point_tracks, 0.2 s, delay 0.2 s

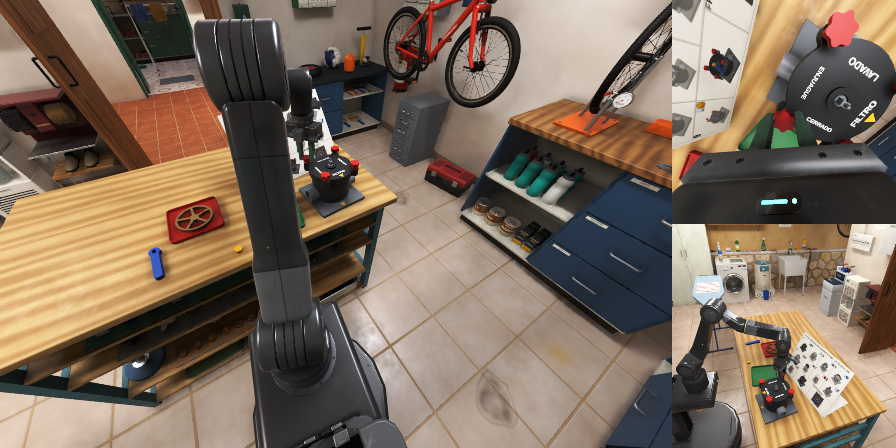R -102 -234 782, 0 67 74, 93 27 -24, 30. Base. Camera 586, 0 -67 -74
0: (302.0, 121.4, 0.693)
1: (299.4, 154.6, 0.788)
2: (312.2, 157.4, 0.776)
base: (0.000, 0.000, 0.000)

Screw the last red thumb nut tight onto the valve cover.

0: (302.3, 121.3, 0.693)
1: (305.3, 154.4, 0.788)
2: (306.7, 157.4, 0.775)
